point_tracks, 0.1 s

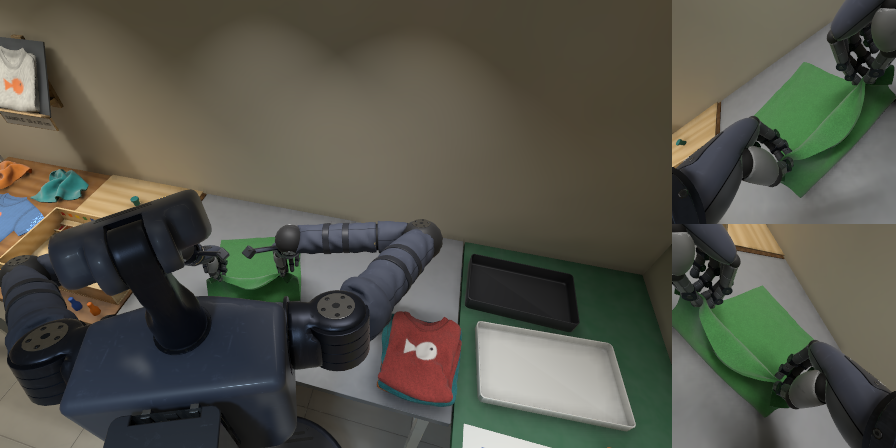R -154 139 1132, 2 80 59, -32 -56 77, 0, tips 18 42 123, 22 59 127, 4 54 125, -13 49 122, -28 52 109. L -337 153 1123, 4 80 59, -17 59 -79, 1, tips 17 -43 122, 21 -59 126, 4 -58 125, -13 -52 122, -28 -55 109. Base. Camera 1020, -2 -69 -72
0: (277.6, 238.7, 1.060)
1: (282.8, 273.0, 1.124)
2: (281.4, 268.5, 1.139)
3: (0.018, 0.042, 0.123)
4: (0.022, 0.059, 0.127)
5: (0.004, 0.054, 0.125)
6: (-0.013, 0.049, 0.122)
7: (-0.028, 0.052, 0.109)
10: (209.0, 243.7, 1.052)
11: (217.3, 278.3, 1.115)
12: (220.2, 273.2, 1.132)
13: (0.017, -0.043, 0.122)
14: (0.021, -0.059, 0.126)
15: (0.004, -0.058, 0.125)
16: (-0.013, -0.052, 0.122)
17: (-0.028, -0.055, 0.109)
base: (0.000, 0.000, 0.000)

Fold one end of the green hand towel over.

0: (277.7, 234.0, 1.084)
1: (282.7, 269.4, 1.141)
2: (281.4, 265.3, 1.157)
3: (0.017, 0.060, 0.116)
4: (0.020, 0.043, 0.121)
5: (0.004, 0.050, 0.123)
10: (211.7, 239.2, 1.076)
11: (219.1, 274.7, 1.133)
12: (221.9, 270.3, 1.149)
13: (0.018, -0.057, 0.116)
14: (0.020, -0.046, 0.121)
15: (0.004, -0.053, 0.123)
